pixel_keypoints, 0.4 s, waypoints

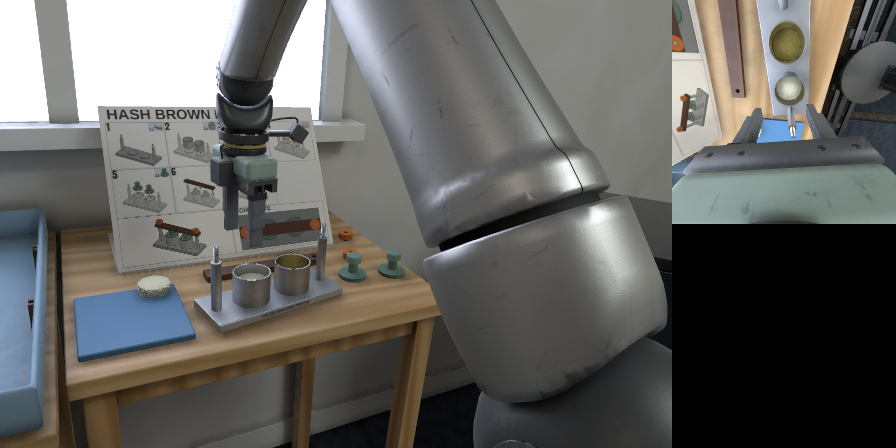R -141 9 756, -8 93 36, 62 33 -71, 62. Base. Camera 421, 8 -93 -36

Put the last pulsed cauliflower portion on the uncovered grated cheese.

R352376502343480502365506501
